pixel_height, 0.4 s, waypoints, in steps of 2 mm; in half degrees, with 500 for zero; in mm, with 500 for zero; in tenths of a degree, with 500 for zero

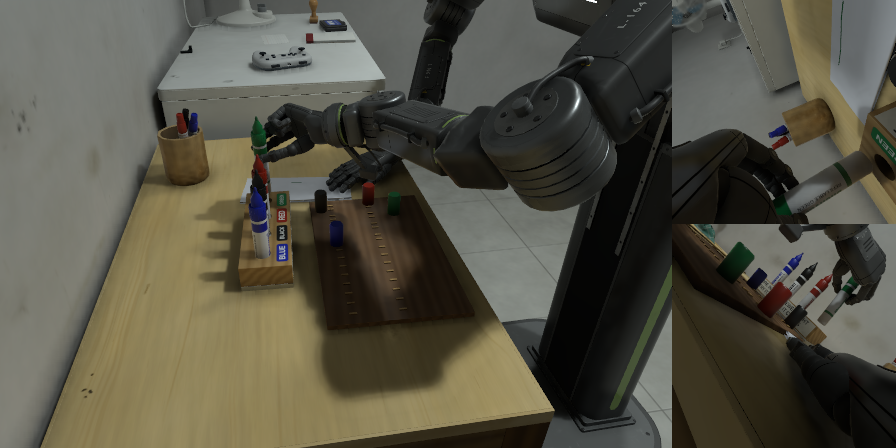R 50 488 852, -31 91 -26, -71 -41 -57, 24, tips 46 87 63, 23 120 81, 4 129 86, -15 122 82, -34 103 72. L -120 321 714, -88 35 -31, 37 9 -93, 16, tips 13 -23 104, 20 -52 105, 5 -52 105, -8 -36 47, -18 -35 43. Base. Camera 1195, -1 54 84, 100 1 0

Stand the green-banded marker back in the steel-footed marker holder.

R364199353500500500498t500500500i500500500m500498503r500499501l500500500 L261153436490500499485t501490497i499506498m500504498r500500500l500500500 B500500500
